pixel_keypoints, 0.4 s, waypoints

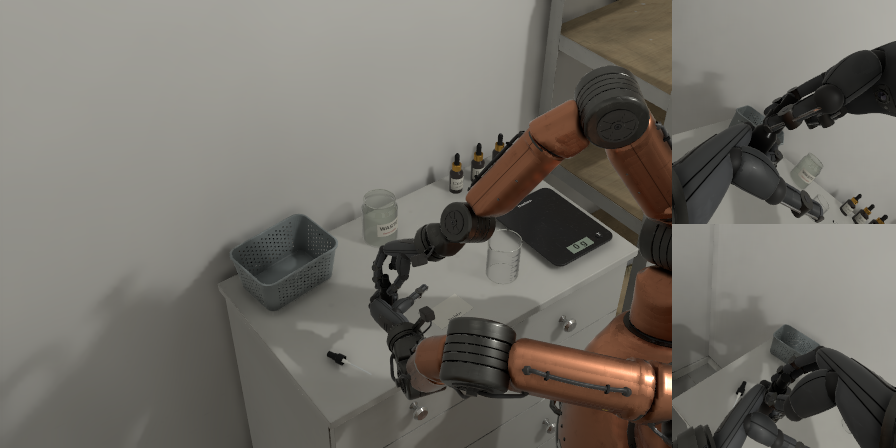R 89 111 1632, -27 87 42, -66 -48 57, 12, tips 13 26 104, 20 49 105, 5 52 104, -8 36 47. L 115 110 1696, 37 -62 69, 93 21 -31, 30, tips 13 11 103, 17 -32 57, 5 -32 57, -8 -30 52. Camera 2218, -5 -75 -66

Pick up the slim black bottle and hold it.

R568504500552595502544587498t501516494i498493497m500491496r500499501 L539652500575590500547581501t500500500i500497496m498497495r500497493
